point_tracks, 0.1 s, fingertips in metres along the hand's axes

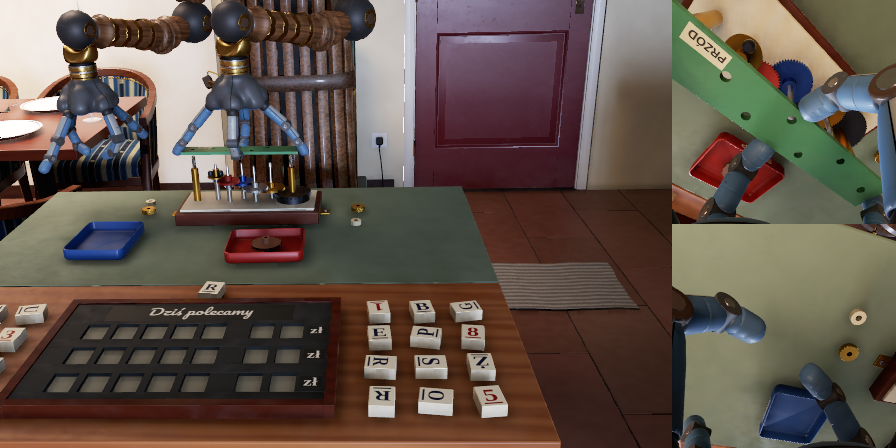R -548 -155 1651, 3 93 38, 84 18 -51, 47, tips 0 -33 163, 146 0 157, 0 34 163, -139 0 163. L -206 -149 1565, 2 92 39, 6 -39 92, 35, tips 0 30 163, 139 0 164, 0 -25 162, -137 0 164. Base. Camera 1337, -3 -93 -37
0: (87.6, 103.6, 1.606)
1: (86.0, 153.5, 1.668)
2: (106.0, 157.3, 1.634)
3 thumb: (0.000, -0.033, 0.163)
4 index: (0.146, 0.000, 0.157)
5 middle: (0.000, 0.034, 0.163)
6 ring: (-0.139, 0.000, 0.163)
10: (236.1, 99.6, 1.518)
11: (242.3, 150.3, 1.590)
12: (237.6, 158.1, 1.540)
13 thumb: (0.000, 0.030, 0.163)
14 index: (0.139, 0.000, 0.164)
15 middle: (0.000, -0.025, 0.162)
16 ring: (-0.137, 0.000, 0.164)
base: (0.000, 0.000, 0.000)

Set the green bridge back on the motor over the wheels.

0: (87.7, 103.5, 1.606)
1: (86.1, 153.4, 1.668)
2: (106.1, 157.3, 1.634)
3 thumb: (0.000, -0.034, 0.163)
4 index: (0.146, 0.000, 0.158)
6 ring: (-0.146, 0.000, 0.157)
10: (236.5, 99.5, 1.517)
11: (242.0, 151.2, 1.583)
12: (238.6, 156.9, 1.546)
13 thumb: (0.000, 0.015, 0.153)
14 index: (0.131, 0.000, 0.170)
15 middle: (0.000, -0.001, 0.144)
16 ring: (-0.130, 0.000, 0.169)
